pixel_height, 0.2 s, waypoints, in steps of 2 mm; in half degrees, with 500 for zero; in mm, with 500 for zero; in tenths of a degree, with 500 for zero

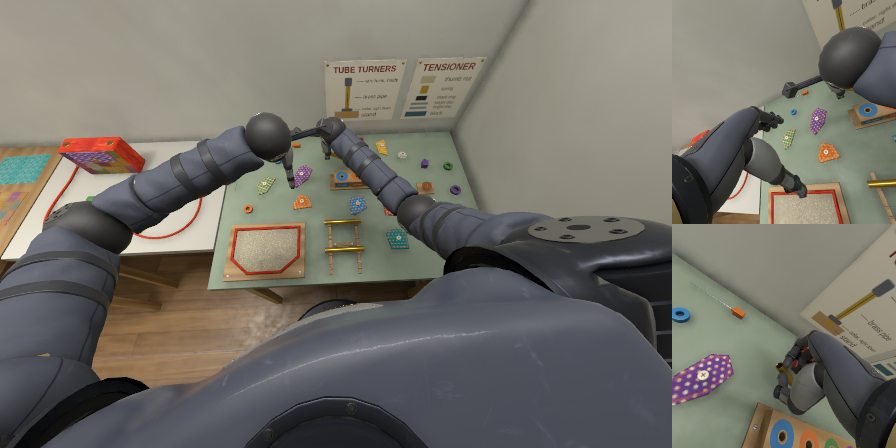R -31 623 584, -4 100 1, 0 -1 100, 2, tips 18 34 107, 18 57 108, 7 45 64, -10 41 57, -22 41 52. L -130 464 389, 0 100 0, 34 0 -94, 96, tips 15 12 123, 21 -106 124, 4 -106 125, -13 -107 122, -28 -104 102. Base. Camera 1500, 0 90 43, 100 0 0

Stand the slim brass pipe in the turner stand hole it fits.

R327150445503503511498t500504498i501496498m500500500r500499501l501499501 L285166518
